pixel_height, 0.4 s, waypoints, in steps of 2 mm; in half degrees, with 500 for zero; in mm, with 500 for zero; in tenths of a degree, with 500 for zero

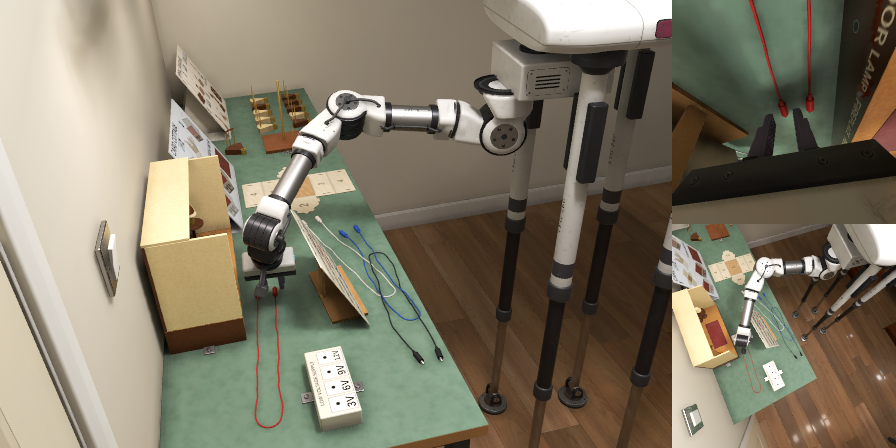R -198 823 1111, -5 90 44, -99 1 -12, 26. Base. Camera 1680, -3 52 86, 100 7 0

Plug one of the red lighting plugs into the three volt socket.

R273289419507501501499 B500500500
